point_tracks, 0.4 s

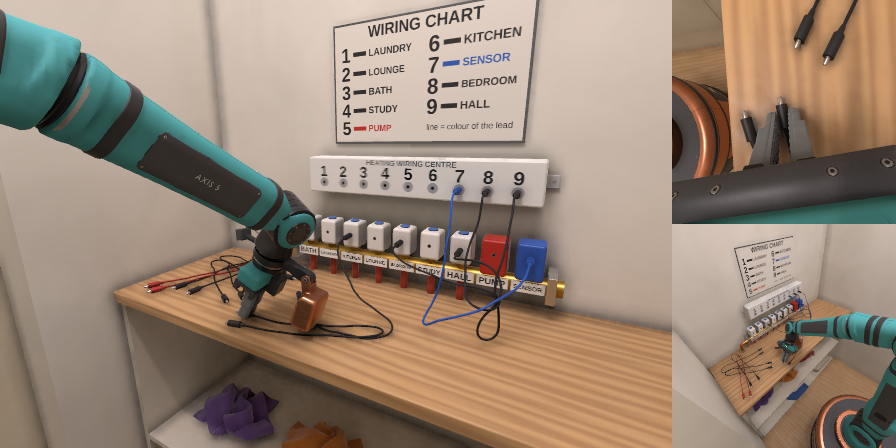R -180 175 745, -41 82 40, 41 -23 88, 12. Camera 366, -2 -97 -25
0: (266.4, 263.1, 0.696)
1: (241.8, 312.1, 0.731)
2: (251.5, 305.3, 0.759)

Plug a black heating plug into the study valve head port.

0: (271.5, 248.9, 0.675)
1: (248.9, 298.0, 0.718)
2: (255.5, 294.0, 0.735)
